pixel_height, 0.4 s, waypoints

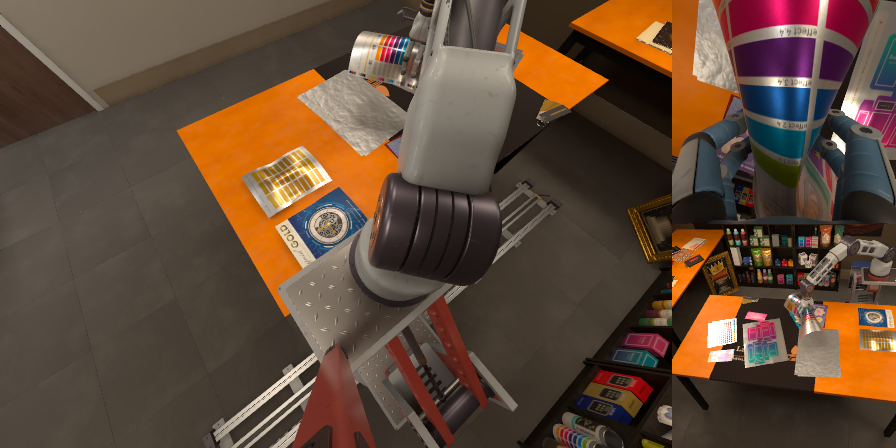R 268 498 816, 0 100 1, 46 -1 89, 59, tips 18 -38 147, 18 36 147, -18 35 146, -18 -37 147. Base. Camera 725, 0 92 40, 100 0 0

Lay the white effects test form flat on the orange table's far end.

R383068227500479500498t500501500i500498500m500498500r500502500 B500500500
